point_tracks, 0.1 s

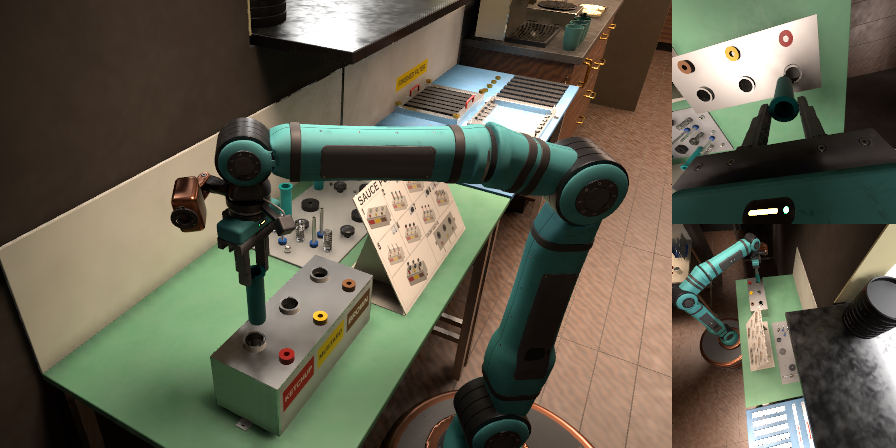R -140 80 954, -2 83 55, -50 47 -73, 38. Base. Camera 1666, 3 -84 -54
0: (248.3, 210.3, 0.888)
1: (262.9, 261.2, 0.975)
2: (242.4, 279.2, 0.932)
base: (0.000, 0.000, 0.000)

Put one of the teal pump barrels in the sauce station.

0: (244.3, 223.2, 0.880)
1: (257.5, 275.2, 0.963)
2: (240.2, 290.5, 0.928)
